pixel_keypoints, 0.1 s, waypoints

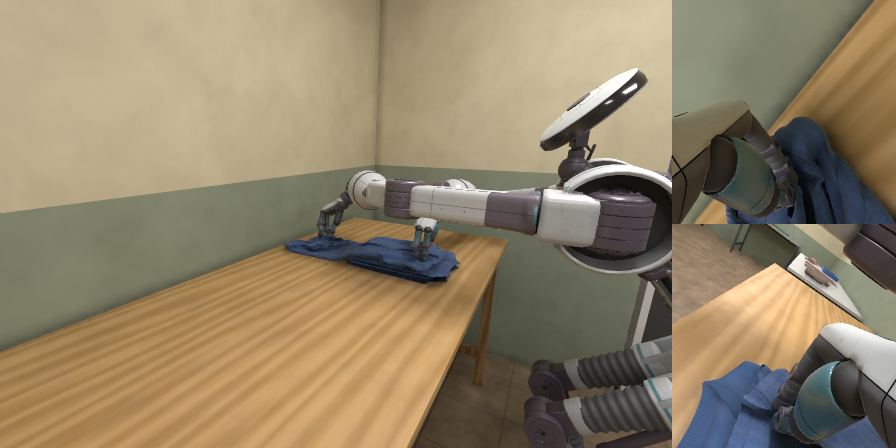R 303 109 1144, -10 99 10, -57 3 -82, 0, tips 20 48 154, 28 65 156, 6 63 154. L -37 44 1468, -21 98 -5, 83 15 -54, 0, tips 22 -49 154, 30 -67 156, 6 -62 153. Base. Camera 454, 0 -97 -24

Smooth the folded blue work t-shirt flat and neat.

R591494499587545500585546500t503521493i501485494m501497498 L496474499493514500489513500t502479493i499514495m500503498 B500500500
